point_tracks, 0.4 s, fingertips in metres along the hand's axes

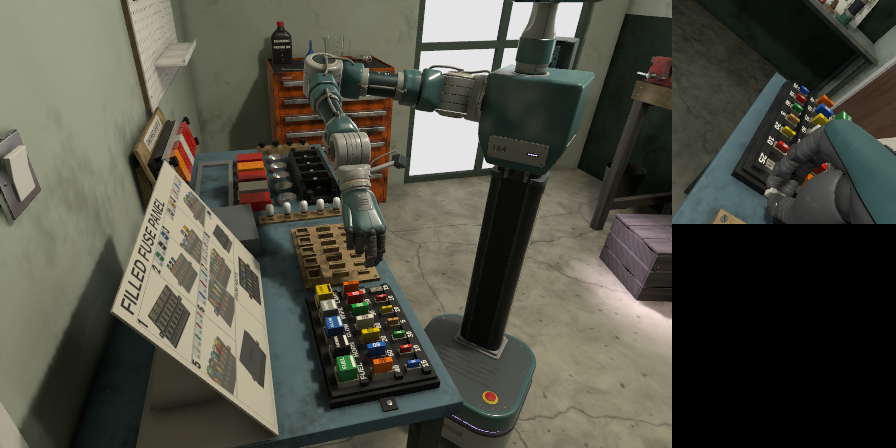R 69 69 834, 2 90 44, 23 43 -87, 0, tips 15 38 124, 23 54 125, 6 54 125, -10 42 57, -21 41 52. Camera 556, 0 -86 -51
0: (370.7, 202.7, 0.780)
1: (367.9, 255.2, 0.843)
2: (371.0, 260.3, 0.825)
3 thumb: (0.015, 0.038, 0.124)
4 index: (0.023, 0.054, 0.125)
5 middle: (0.006, 0.054, 0.125)
6 ring: (-0.010, 0.042, 0.057)
7 little: (-0.021, 0.041, 0.052)

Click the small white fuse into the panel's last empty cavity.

0: (378.1, 219.8, 0.748)
1: (374.6, 273.4, 0.809)
2: (377.9, 279.0, 0.792)
3 thumb: (0.016, 0.052, 0.119)
4 index: (0.022, 0.046, 0.122)
5 middle: (0.005, 0.047, 0.122)
6 ring: (-0.011, 0.042, 0.056)
7 little: (-0.021, 0.042, 0.051)
